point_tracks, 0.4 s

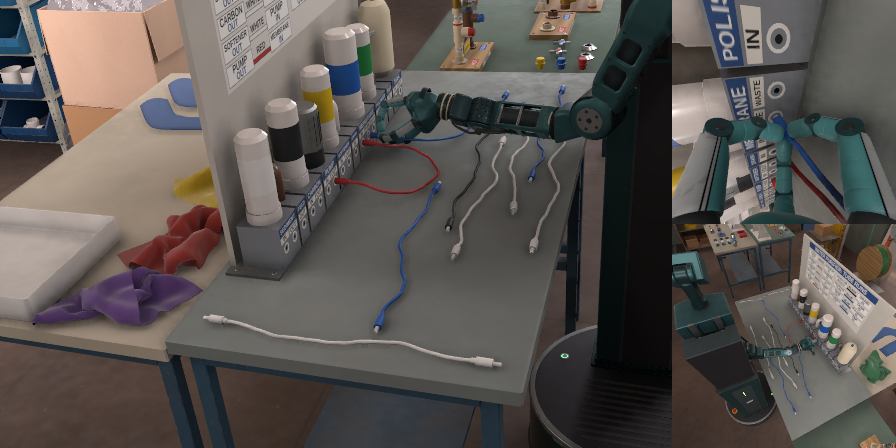R 99 -203 1937, -84 43 33, 41 90 -12, 8, tips 0 -9 134, 12 7 138, -11 7 138. Base. Camera 850, -12 -86 -50
0: (424.0, 109.1, 1.897)
1: (375.6, 128.8, 1.939)
2: (380.7, 139.5, 1.935)
3: (0.000, -0.009, 0.134)
4: (0.012, 0.007, 0.138)
5: (-0.011, 0.007, 0.138)
base: (0.000, 0.000, 0.000)

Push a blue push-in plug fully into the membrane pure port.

0: (417.5, 108.6, 1.901)
1: (370.1, 129.7, 1.943)
2: (373.7, 137.5, 1.940)
3: (0.000, -0.001, 0.129)
4: (-0.006, -0.003, 0.123)
5: (0.006, -0.003, 0.123)
